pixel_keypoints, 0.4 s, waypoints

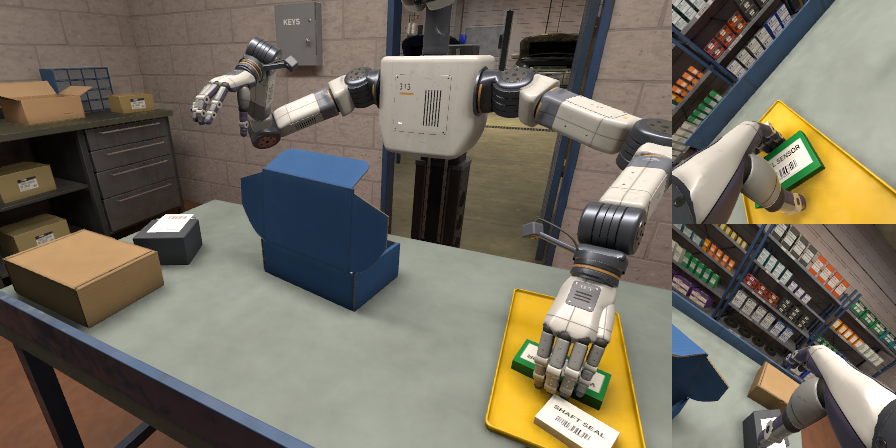R -245 -219 859, -17 98 6, -45 -2 -89, 96, tips 15 -12 123, 21 105 124, 4 106 126, -12 107 122, -28 105 102. L 331 213 585, 3 92 38, 68 -30 67, 78, tips 15 -1 125, 21 -94 125, 4 -94 125, -13 -95 122, -28 -96 107. Base. Camera 450, -1 -92 -40

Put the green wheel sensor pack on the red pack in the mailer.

R398271500t500500500i500500500m500500500r500499500l500500500 L731607500725684497706733504t500498500i500504500m500503500r500505500l500504502 B500500500
